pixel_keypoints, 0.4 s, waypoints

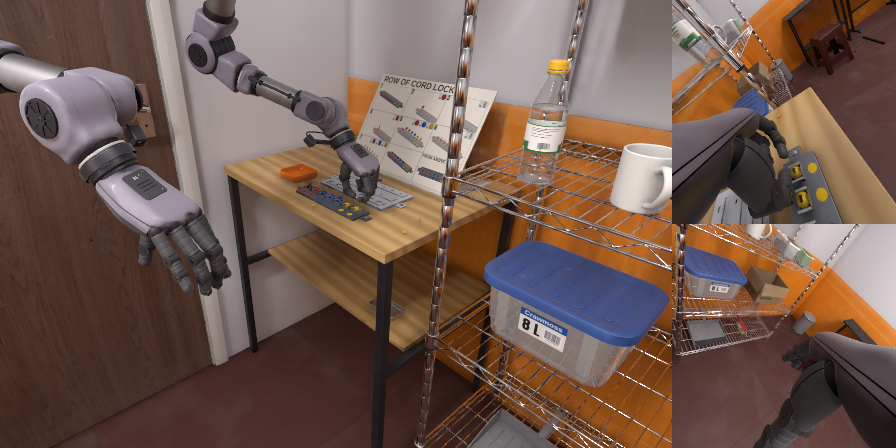R -202 55 565, 1 89 46, 94 15 -31, 96, tips 15 -12 123, 26 105 124, 5 106 125, -16 106 122, -40 102 103. L 54 -58 1067, 1 89 46, -75 -29 60, 4, tips 15 -32 108, 22 -60 110, 5 -43 74, -11 -40 66, -27 -38 59. Base. Camera 1273, -1 -89 -45

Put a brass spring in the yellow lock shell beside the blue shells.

R327434499310549500383573500t500500500i500500500 L525386491t500500500i500500500m500500500r500500500l500499499 B500500500
